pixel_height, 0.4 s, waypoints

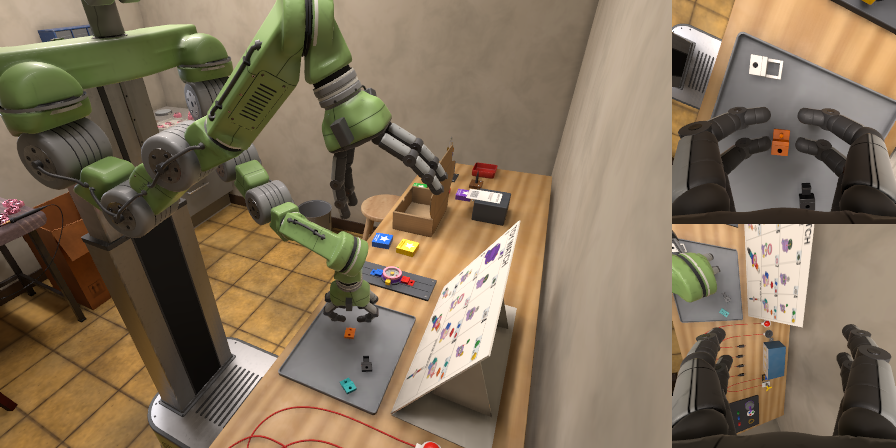R 65 262 497, 42 90 -9, 84 -42 -35, 126, tips 18 -74 147, 18 74 147, -18 74 147, -18 -74 147. L 3 708 694, 2 96 27, 100 1 -9, 26, tips 18 21 131, 18 -21 130, -18 -21 131, -18 21 130. Base. Camera 748, -3 53 85, 100 5 0

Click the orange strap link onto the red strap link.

R388192486500500500500 L350320030499509500499t500500500i500500500m500500500r500500500 B500500500
